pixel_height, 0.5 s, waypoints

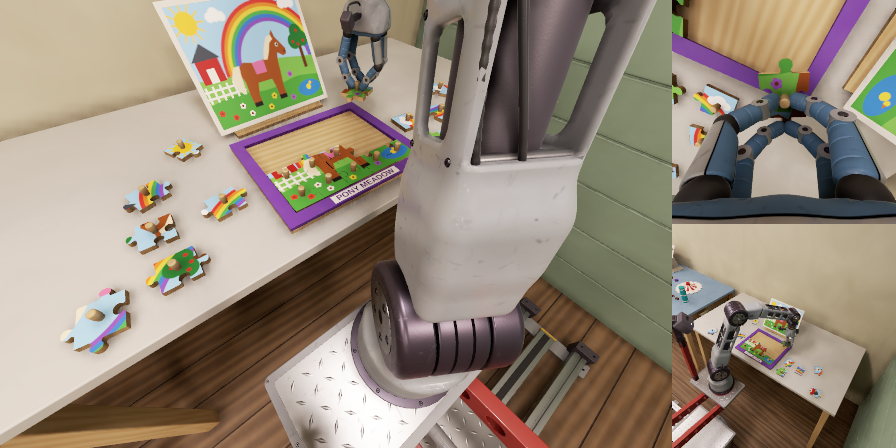R 59 244 605, 0 100 1, -88 0 47, 8, tips 18 -11 146, 18 13 146, -18 6 146, -18 -6 146. Base. Camera 328, 0 79 61, 100 0 0

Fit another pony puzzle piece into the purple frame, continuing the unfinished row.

R355097084499407500492t500506498i500492497m500494497r500506497 B500500500
